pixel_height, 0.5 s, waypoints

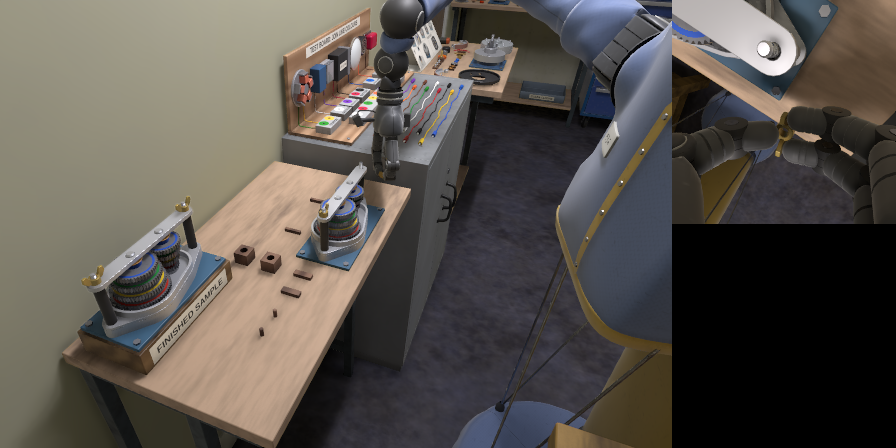R 122 569 992, 0 98 -17, -9 17 98, 4, tips 0 -16 158, 15 12 160, -15 10 160. Base. Camera 656, 0 58 81, 100 0 0

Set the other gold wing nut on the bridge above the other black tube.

R363152157495489499496t500503499i500498499m500497498 B500500500
